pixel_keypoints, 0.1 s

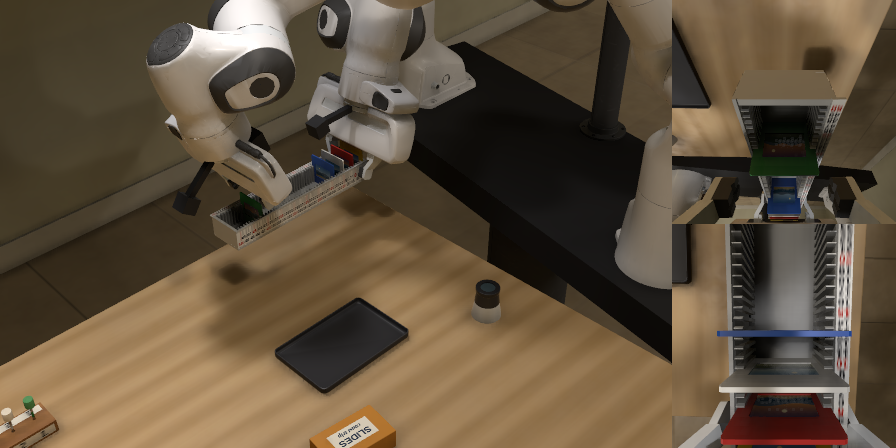R 23 -98 1478, -21 91 36, -69 -40 60, 57. L -126 -50 1339, 29 62 73, -69 -40 60, 64. Camera 1675, -4 -81 -58

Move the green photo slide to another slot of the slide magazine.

R529301500528419502499396498 L384377507
